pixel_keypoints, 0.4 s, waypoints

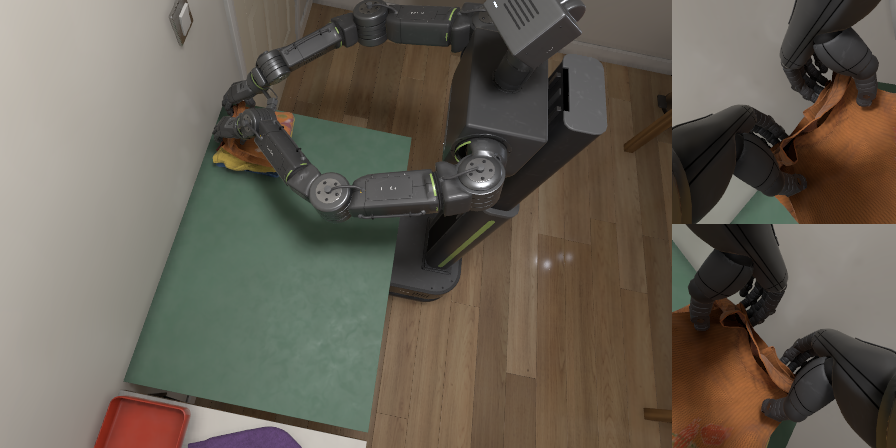R -285 -335 1223, -15 36 92, -98 4 -18, 42, tips 13 12 104, 18 67 105, 3 67 105, -11 67 102, -23 69 92. L -298 -252 1190, -14 31 94, 90 44 -1, 42, tips 13 -12 105, 17 -67 106, 4 -67 106, -11 -67 102, -23 -69 92. Base. Camera 1155, 7 -36 -93

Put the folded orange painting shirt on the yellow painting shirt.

R401285490412327492387324485t500500500i500500500m500500500l500500500 L391329489403371492381353487t500500500i500500500m500500500r500500500l500500500 B500500500
